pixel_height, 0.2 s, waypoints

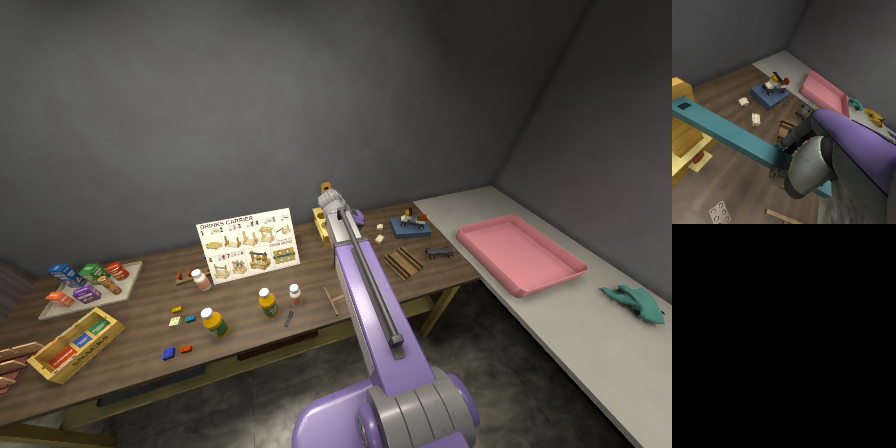R 68 656 694, -7 99 12, 95 2 32, 21, tips 15 29 122, 24 64 123, 7 64 123, -8 28 64, -17 31 56. Base. Camera 897, 0 67 74, 100 0 0

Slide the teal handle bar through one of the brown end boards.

R350226241500500500485t504521493i498487497m499490496r500500499l500500501
